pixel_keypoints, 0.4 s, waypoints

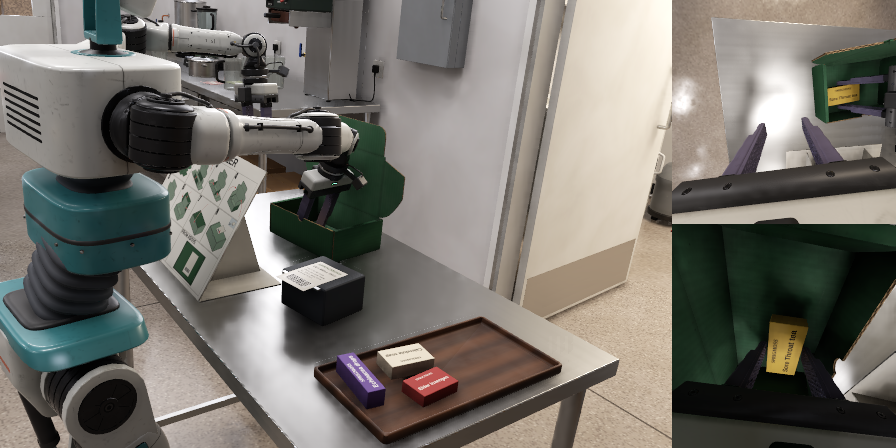R -65 7 1558, -31 77 56, -73 19 -66, 62. L -202 -199 1640, 3 97 25, 68 16 -72, 62. Base. Camera 573, 7 -94 -34

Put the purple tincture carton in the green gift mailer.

R488420490487475493459484489 L420316500432387500413384500 B500500500
